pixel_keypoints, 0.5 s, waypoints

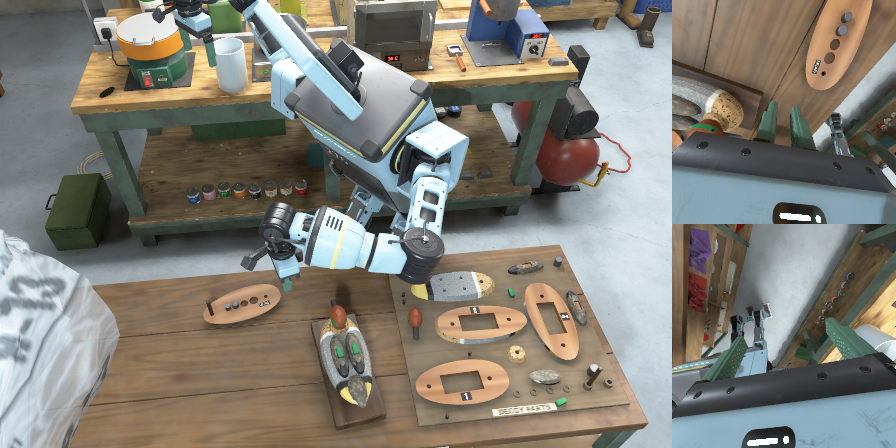R -379 -473 1491, 2 67 74, -69 -52 49, 110. L -122 141 1300, 0 68 73, -37 -68 63, 19. Base. Camera 1221, -1 -67 -74

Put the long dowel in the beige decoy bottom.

R355183500377258500351233500 L534547493529583495536604492 B500500500
